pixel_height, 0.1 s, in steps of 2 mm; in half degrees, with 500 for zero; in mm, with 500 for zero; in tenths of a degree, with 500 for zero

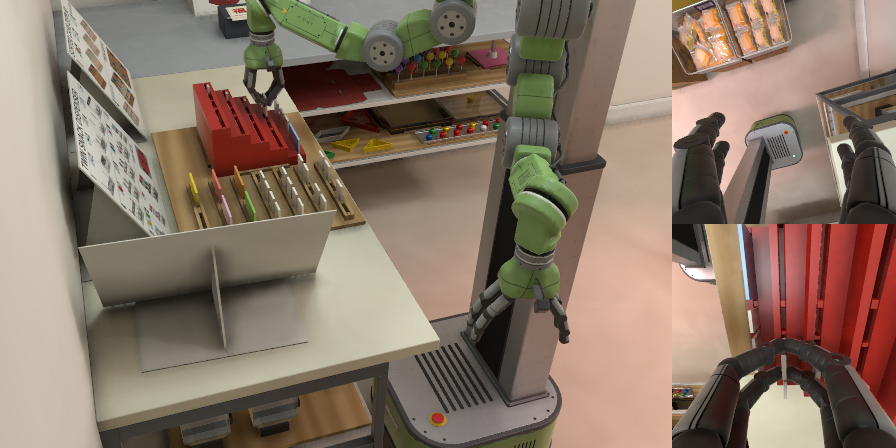R -165 892 1728, 0 100 0, -95 0 -32, 0, tips 19 -5 146, 18 6 145, -18 8 146, -18 -8 146. L 320 901 925, 0 100 0, -100 0 1, 126, tips 18 74 147, 18 -74 147, -18 -74 147, -18 74 147. Base. Camera 1872, 1 60 80, 100 -2 0

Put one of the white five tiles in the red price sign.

R264101484t500509495i500486493m500485493r500515492 L517327486500500500500 B500500500
